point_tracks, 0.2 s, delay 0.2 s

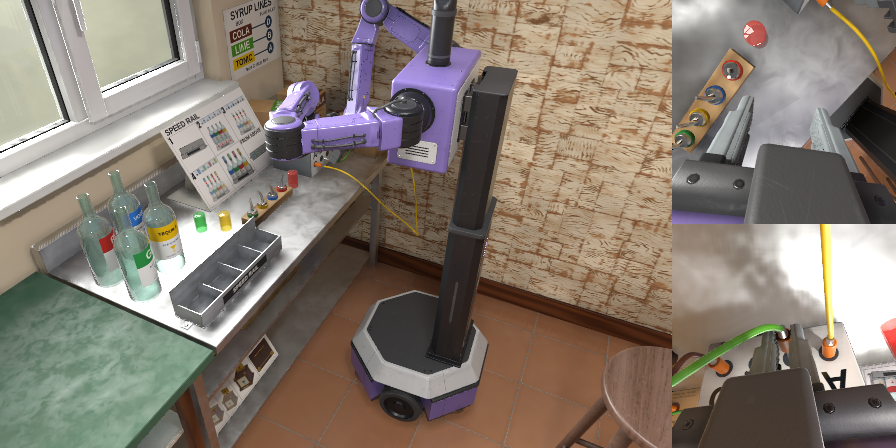R -3 -240 1869, -36 63 69, -47 52 -71, 14. L -96 -244 1644, 0 63 78, 100 -2 2, 59. Base. Camera 1737, -1 -81 -59
0: (346.4, 133.4, 1.786)
1: (336.4, 155.8, 1.881)
2: (332.0, 159.8, 1.857)
10: (303.6, 118.5, 1.551)
11: (317.5, 147.6, 1.645)
12: (293.1, 148.0, 1.644)
base: (0.000, 0.000, 0.000)

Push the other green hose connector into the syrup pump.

0: (340.9, 132.6, 1.793)
1: (330.0, 155.7, 1.884)
2: (327.4, 158.0, 1.869)
10: (303.5, 118.6, 1.551)
11: (317.4, 147.6, 1.645)
12: (293.0, 148.0, 1.643)
base: (0.000, 0.000, 0.001)
